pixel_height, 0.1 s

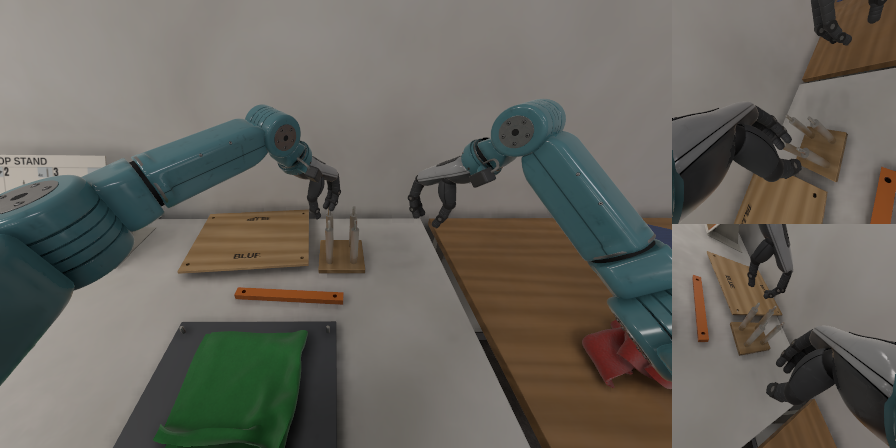R 187 291 433, 0 100 -1, -59 1 81, 28, tips 15 25 124, 21 69 125, 4 69 125. L -28 310 493, -1 100 0, -59 0 -81, 28, tips 15 -25 124, 21 -69 125, 4 -68 125. Base. Head 0 36. Camera 506, 0 58 81, 100 0 0

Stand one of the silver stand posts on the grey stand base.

R426215215500500500499t500500500i500500500m500500500 L322208196500500500499t500501500i500499500m501500500 B509482500
